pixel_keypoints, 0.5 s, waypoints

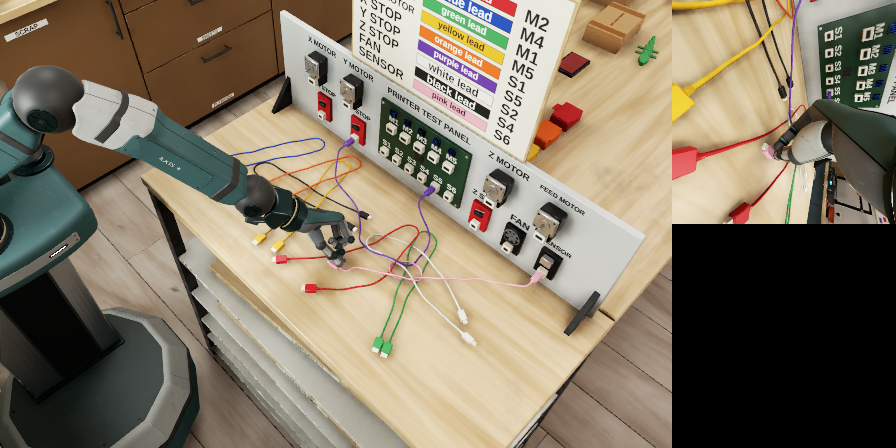R 7 69 1206, 37 86 35, 75 -50 43, 0, tips 11 41 125, 17 51 125, 6 43 74. Base. Camera 1009, -1 -62 -78

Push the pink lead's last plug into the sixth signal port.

R473470497498550490504542490t505491499i498511501m500500500 B500500500
